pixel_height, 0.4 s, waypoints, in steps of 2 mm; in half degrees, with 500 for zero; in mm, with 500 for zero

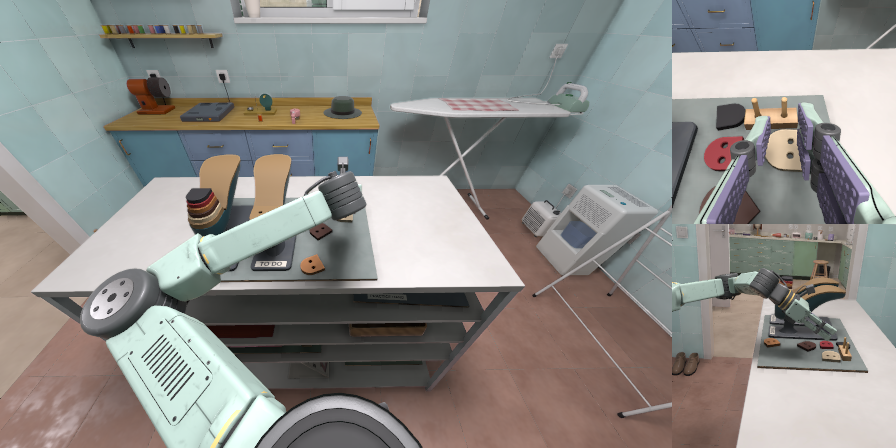R 18 380 557, 3 56 83, 100 0 -3, 25. Camera 1343, 0 66 75, 100 0 0

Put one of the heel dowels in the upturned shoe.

R341195460500500500499
